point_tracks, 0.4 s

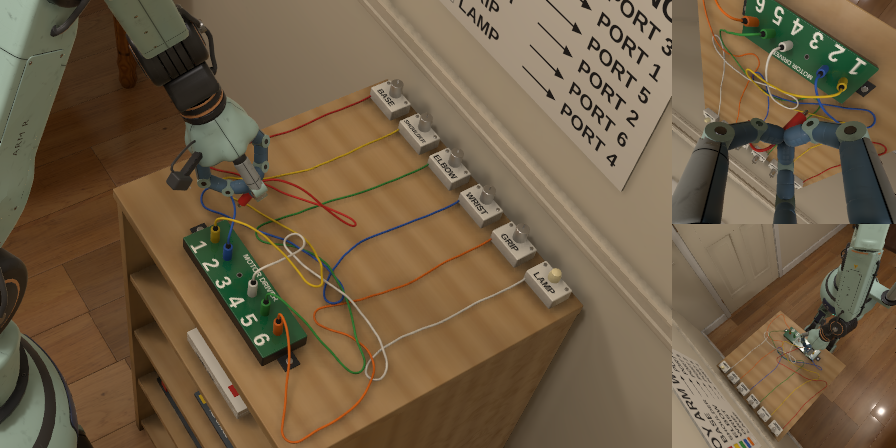R -107 -44 1402, 34 64 68, -47 -51 72, 1, tips 0 -8 132, 7 4 129, -7 6 133. Base. Camera 1249, 11 -59 -80
0: (214.7, 124.8, 1.320)
1: (256.6, 193.3, 1.394)
2: (249.9, 185.4, 1.410)
3: (0.000, -0.008, 0.132)
4: (0.007, 0.004, 0.129)
5: (-0.007, 0.006, 0.133)
base: (0.000, 0.000, 0.000)

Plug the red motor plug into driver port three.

0: (187.4, 158.8, 1.325)
1: (248.2, 220.7, 1.385)
2: (245.1, 212.8, 1.401)
3: (0.000, -0.004, 0.130)
4: (0.007, 0.004, 0.130)
5: (-0.002, 0.001, 0.129)
